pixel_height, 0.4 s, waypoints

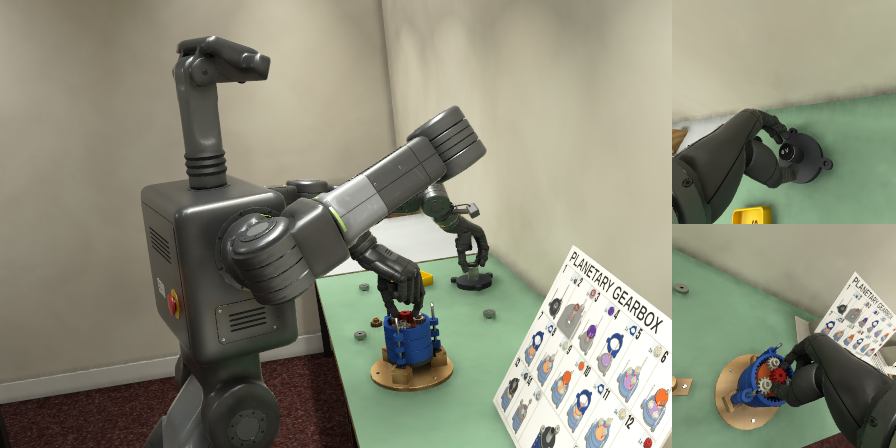R 68 500 1258, 3 100 -1, 94 -3 -34, 12, tips 15 28 125, 15 67 126, 7 44 67, -10 41 59, -21 41 54. L 275 574 1698, 0 100 0, -75 0 -66, 40, tips 15 -19 124, 24 -74 125, 6 -74 125, -10 -41 66, -22 -39 59. Base. Camera 628, -3 24 97, 99 12 0

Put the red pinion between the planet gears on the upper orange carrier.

R403306133500500500507t500493500i500506500m500500501r500499501l500500501 L472266045500500500488t500494500i500508500m500508500r500500499l500500500 B500500500
